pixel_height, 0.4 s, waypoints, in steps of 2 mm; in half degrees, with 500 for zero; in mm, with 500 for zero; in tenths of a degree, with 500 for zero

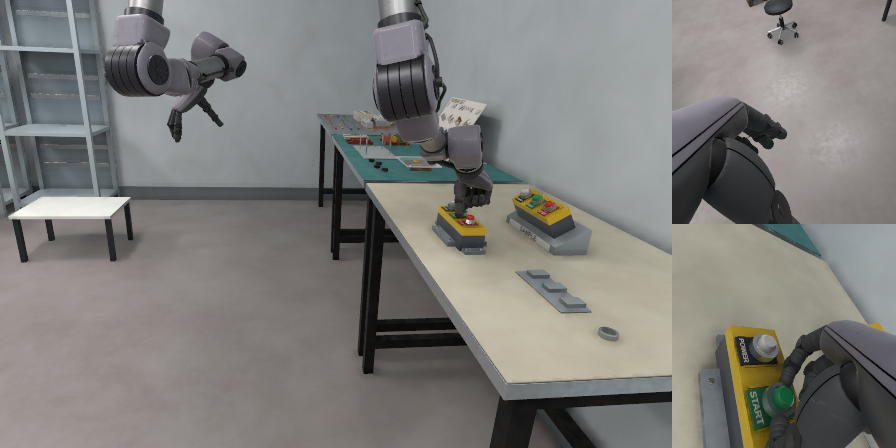R 334 350 1079, -1 100 0, 57 0 82, 15, tips 15 25 109, 23 66 110, 5 44 74, -11 40 66, -27 38 59. L -374 188 1274, 23 92 33, 95 -28 13, 96, tips 15 12 123, 26 -105 124, 5 -106 125, -16 -106 122, -40 -102 103. Base. Camera 1211, 1 34 94, 100 -4 0

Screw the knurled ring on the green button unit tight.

R462215430500572500485t502510496i499491496m500500495r500500496l500500497 L198127512 B500500500
